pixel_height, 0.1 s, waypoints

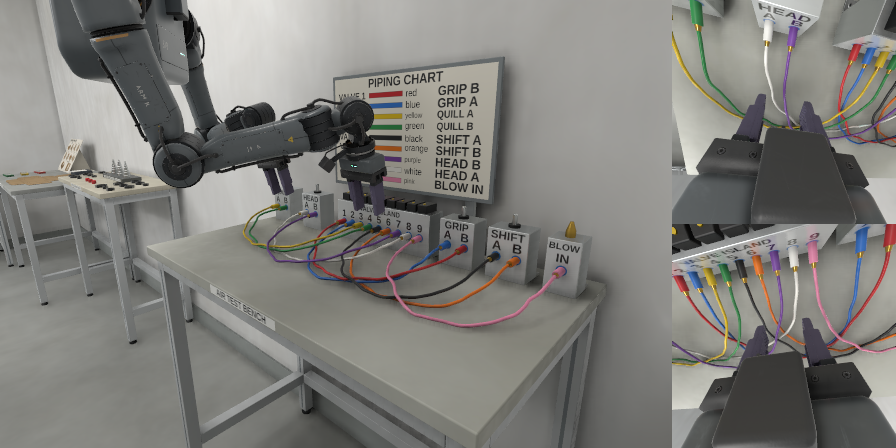R 70 203 891, 15 97 20, 70 4 -72, 50. L -159 201 1127, 23 97 11, 70 -8 -71, 50. Base. Camera 344, -1 26 96, 100 3 0

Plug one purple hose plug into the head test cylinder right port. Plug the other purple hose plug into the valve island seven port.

done
